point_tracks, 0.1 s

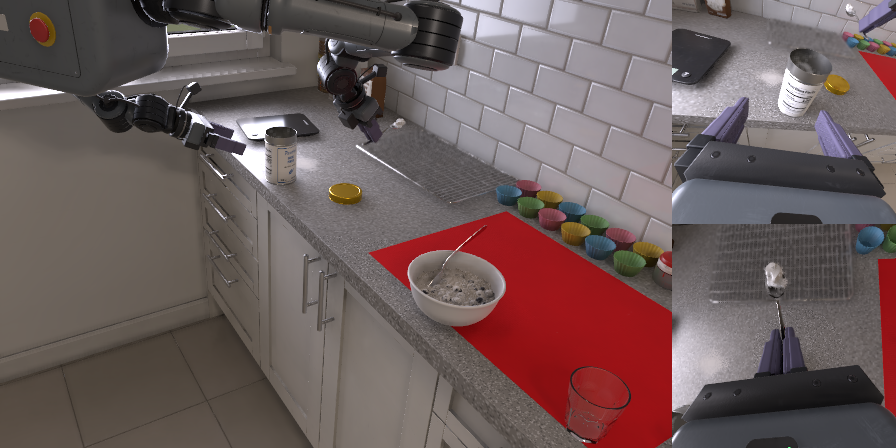R 88 -211 1372, 41 48 77, 68 40 -61, 7. L -250 -203 1432, 81 22 55, 42 45 -79, 94. Base. Camera 1581, 5 -86 -51
0: (352.6, 99.9, 1.279)
1: (368.3, 131.1, 1.381)
2: (376.7, 134.6, 1.364)
10: (186.1, 124.9, 1.365)
11: (239.3, 148.3, 1.387)
12: (226.2, 132.2, 1.476)
base: (0.000, 0.000, 0.000)

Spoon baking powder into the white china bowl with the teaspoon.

0: (352.5, 99.9, 1.279)
1: (369.4, 131.6, 1.378)
2: (375.6, 134.2, 1.366)
10: (181.7, 109.7, 1.350)
11: (233.2, 138.7, 1.382)
12: (217.6, 123.7, 1.469)
